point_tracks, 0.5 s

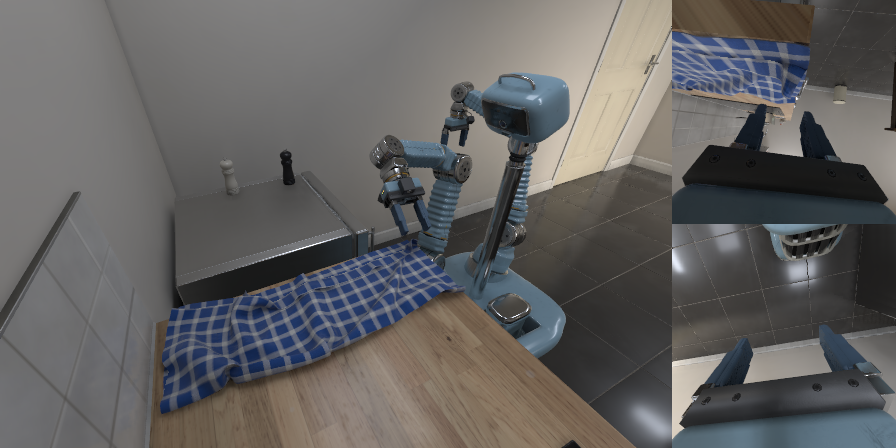R 522 -352 1359, 4 84 55, -91 25 -33, 94. L 191 8 737, 25 89 -38, 96 -18 20, 49. Camera 1405, -4 -83 -55
0: (456.8, 116.7, 1.293)
1: (461.7, 142.2, 1.378)
2: (441.7, 146.5, 1.340)
10: (398.0, 184.2, 0.782)
11: (426.7, 223.6, 0.744)
12: (401.0, 228.7, 0.730)

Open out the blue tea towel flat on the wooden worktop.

0: (456.8, 116.7, 1.293)
1: (461.8, 142.1, 1.378)
2: (441.7, 146.5, 1.340)
10: (412.0, 179.0, 0.726)
11: (439.4, 224.4, 0.711)
12: (413.0, 229.9, 0.696)
